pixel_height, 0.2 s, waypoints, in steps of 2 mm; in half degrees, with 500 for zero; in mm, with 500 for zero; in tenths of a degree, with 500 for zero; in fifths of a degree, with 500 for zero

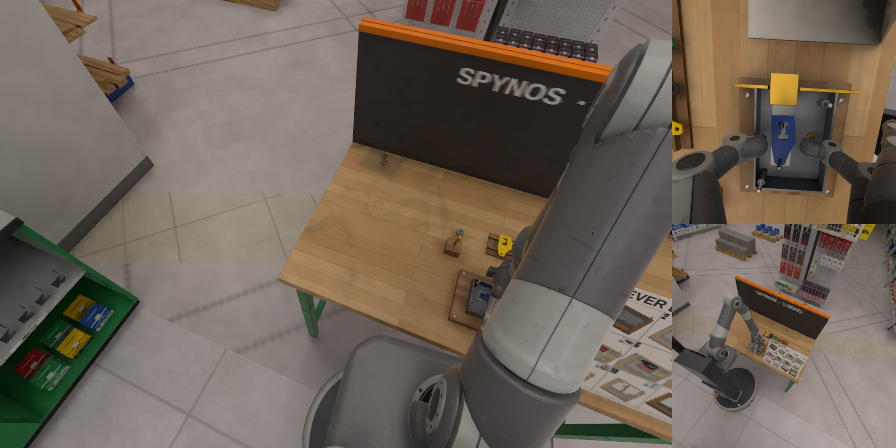R 444 836 289, 13 99 -3, -38 2 -93, 37, tips 0 -32 158, 30 123 158, 0 29 160, -30 123 158. Base. Head 17 58. Camera 1735, 0 84 54, 100 0 0

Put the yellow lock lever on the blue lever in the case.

R499299450500500500501t500500500i500501499m500500500r500502499
